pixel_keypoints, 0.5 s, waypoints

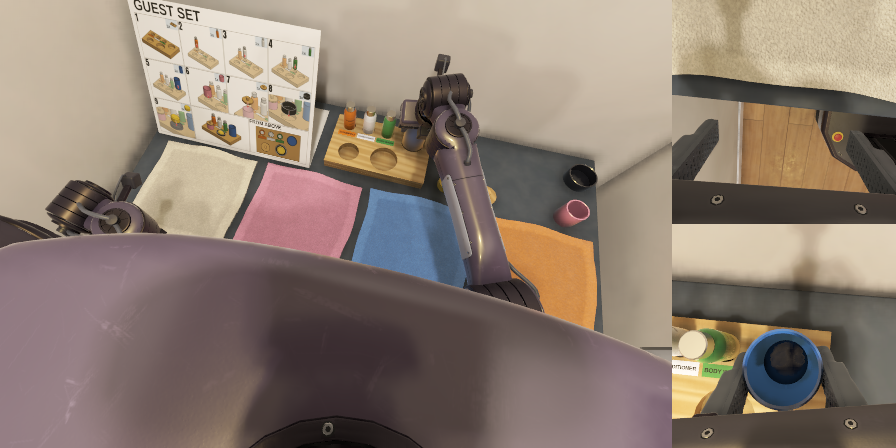R 195 -229 732, 5 -6 100, 100 8 -5, 54. L -387 52 664, 0 37 93, 97 23 -9, 110. Base. Head 14 68. Camera 1477, 0 -37 -93

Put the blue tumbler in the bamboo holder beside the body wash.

R592336513566357511593360511 B500500500
